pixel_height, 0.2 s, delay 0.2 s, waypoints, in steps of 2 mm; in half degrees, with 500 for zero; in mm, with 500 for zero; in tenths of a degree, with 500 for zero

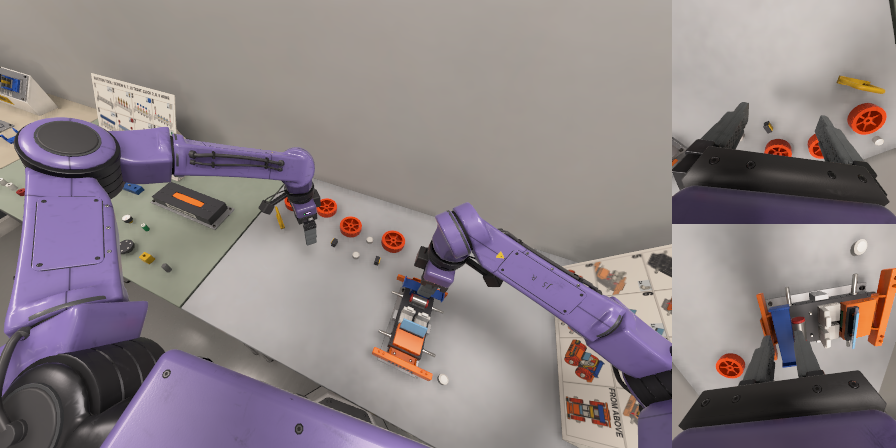R 208 549 253, 0 100 0, -40 0 -92, 30. L -87 566 435, -1 100 0, -39 0 92, 94. Base. Camera 1523, 0 79 62, 100 0 0

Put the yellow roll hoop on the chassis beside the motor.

R442269500504487511500 L290210483500501499500 B500500499
